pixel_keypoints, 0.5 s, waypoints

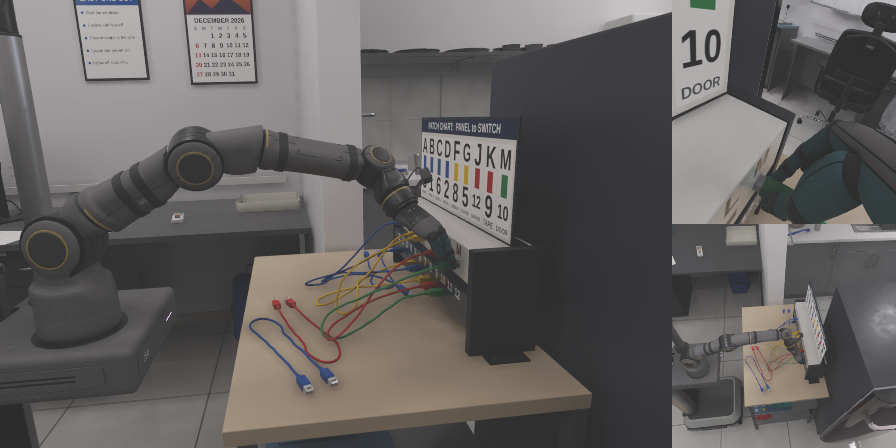R 193 64 770, 51 82 26, 17 20 -96, 2, tips 11 30 104, 14 51 105, 6 38 53. Base. Camera 394, -3 -97 -23

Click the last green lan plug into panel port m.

R581467509612550503615556509t508536478i507463476m500500500 B500500500
